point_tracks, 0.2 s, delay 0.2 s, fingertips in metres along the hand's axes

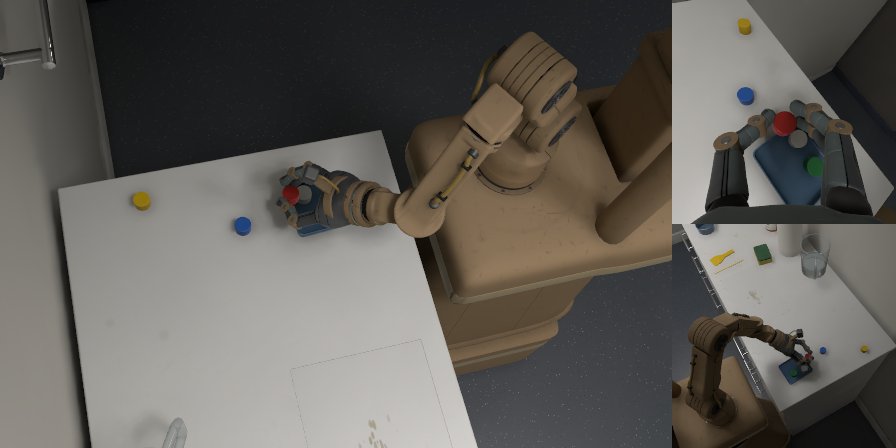R -67 -45 1123, -75 -13 64, 33 -92 19, 16, tips 0 -16 122, 10 12 122, -10 17 123. Camera 1090, 8 -38 -92
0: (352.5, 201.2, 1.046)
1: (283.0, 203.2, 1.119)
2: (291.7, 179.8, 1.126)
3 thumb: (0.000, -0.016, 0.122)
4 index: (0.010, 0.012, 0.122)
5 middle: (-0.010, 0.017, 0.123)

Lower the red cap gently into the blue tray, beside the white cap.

0: (371.8, 223.3, 1.046)
1: (309.6, 207.4, 1.129)
2: (317.0, 195.4, 1.132)
3 thumb: (0.000, -0.012, 0.121)
4 index: (0.010, 0.011, 0.122)
5 middle: (-0.010, 0.012, 0.122)
